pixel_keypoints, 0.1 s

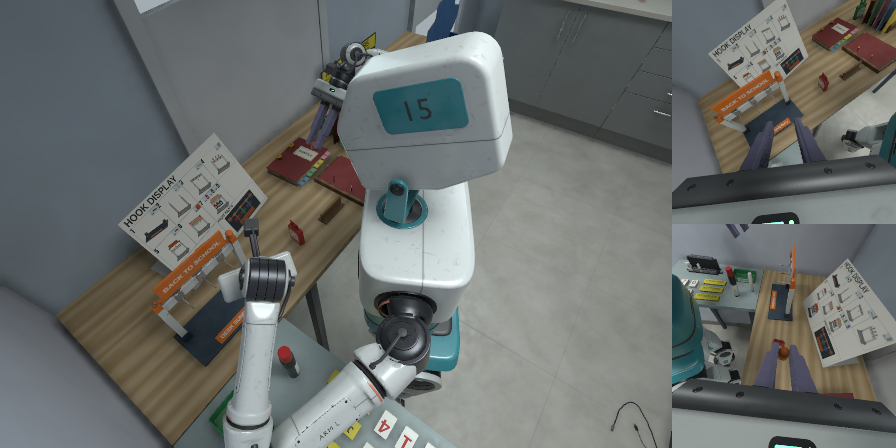R -63 -235 1047, -42 87 26, -76 -50 42, 20. L -182 104 774, -30 9 95, 89 -32 31, 38. Base. Camera 1012, -5 -61 -79

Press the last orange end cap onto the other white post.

R482333478468395482463390474 L420575500428564500402578500
